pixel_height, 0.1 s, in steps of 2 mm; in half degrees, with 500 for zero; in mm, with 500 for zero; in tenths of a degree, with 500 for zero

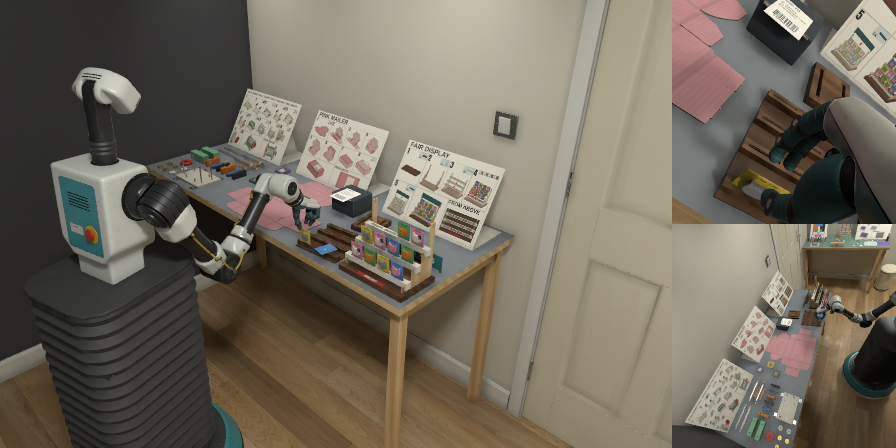R -109 905 1710, -2 100 9, 65 -6 75, 23, tips 15 27 125, 24 64 125, 6 66 126, -10 40 66, -22 39 60. Base. Camera 1798, 0 47 88, 100 0 0

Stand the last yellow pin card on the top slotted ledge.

R303223447500500500493t500504500i500497500m500495500r500500500l500500500 B500500500
